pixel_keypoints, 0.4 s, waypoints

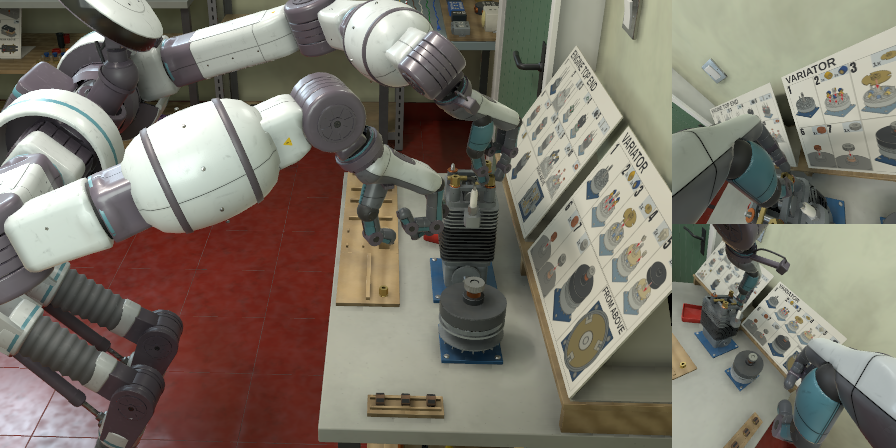R 96 26 1187, 1 87 49, 96 -15 24, 9, tips 24 37 133, 26 79 135, 9 54 93. L 276 -91 1473, 6 86 51, -85 31 -42, 2, tips 20 -41 153, 26 -71 155, 9 -56 86. Base. Camera 896, -1 -87 -49

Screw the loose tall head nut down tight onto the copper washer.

R568413500554528500576523501t500500500i500500500m500500500 L656329500650424501657420499t496487498i505511497m500500500
